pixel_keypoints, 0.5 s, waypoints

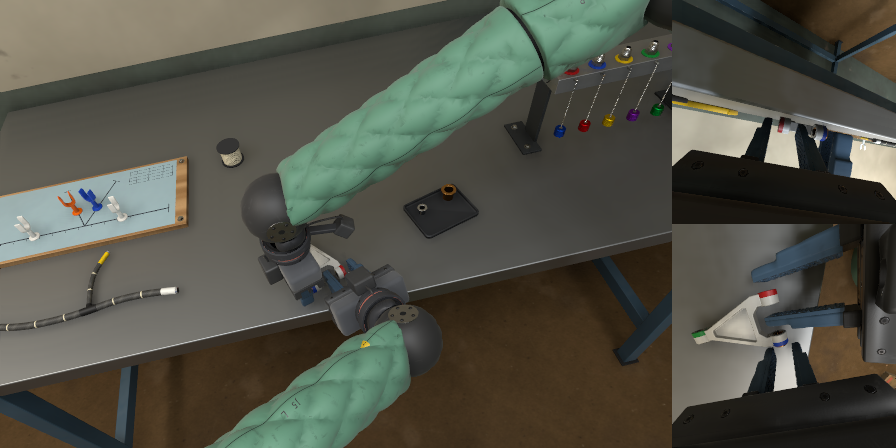R -55 107 759, 10 61 78, 48 66 -58, 23. L 9 80 770, -39 -32 87, -87 44 -23, 33. Camera 670, -11 -62 -78

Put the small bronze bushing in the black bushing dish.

R452534501 L538621501499575506510567496
